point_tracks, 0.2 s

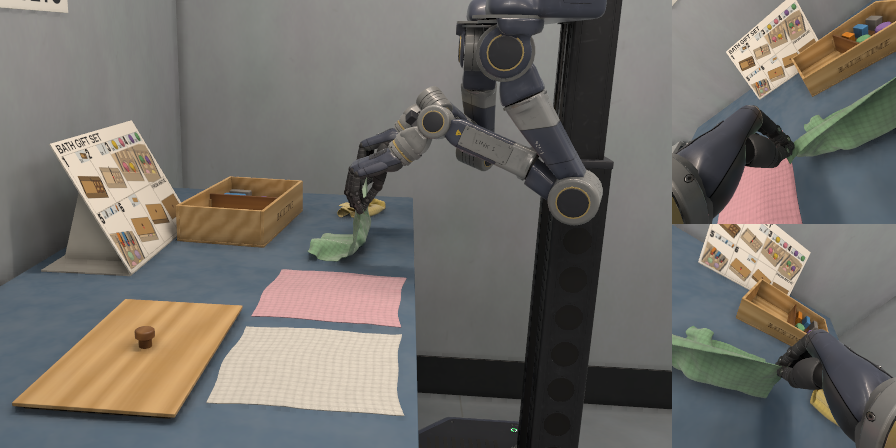R 77 -107 1696, -21 96 18, -94 -25 23, 0, tips 15 49 123, 22 55 127, 2 50 125, -12 47 122, -28 49 109. L 54 -40 1482, -17 92 36, 98 20 -5, 0, tips 14 -43 124, 22 -48 125, 6 -50 125, -13 -47 122, -28 -49 109. Base. Camera 475, 2 -97 -26
0: (377.8, 130.0, 1.674)
1: (370.8, 179.8, 1.694)
2: (362.9, 177.9, 1.699)
3: (0.015, 0.049, 0.123)
4: (0.022, 0.055, 0.127)
5: (0.002, 0.050, 0.125)
6: (-0.012, 0.047, 0.122)
7: (-0.028, 0.049, 0.109)
10: (371.3, 150.1, 1.438)
11: (365.2, 205.2, 1.481)
12: (355.9, 203.3, 1.482)
13: (0.014, -0.043, 0.124)
14: (0.022, -0.048, 0.125)
15: (0.006, -0.050, 0.125)
16: (-0.013, -0.047, 0.122)
17: (-0.028, -0.049, 0.109)
base: (0.000, 0.000, 0.000)

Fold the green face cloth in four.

0: (380.3, 134.2, 1.677)
1: (374.3, 184.0, 1.696)
2: (366.4, 182.2, 1.701)
3: (0.019, 0.079, 0.106)
4: (0.018, 0.031, 0.116)
5: (0.005, 0.040, 0.120)
10: (374.8, 155.2, 1.440)
11: (370.1, 210.3, 1.483)
12: (360.8, 208.7, 1.484)
13: (0.020, -0.077, 0.105)
14: (0.018, -0.029, 0.115)
15: (0.005, -0.040, 0.120)
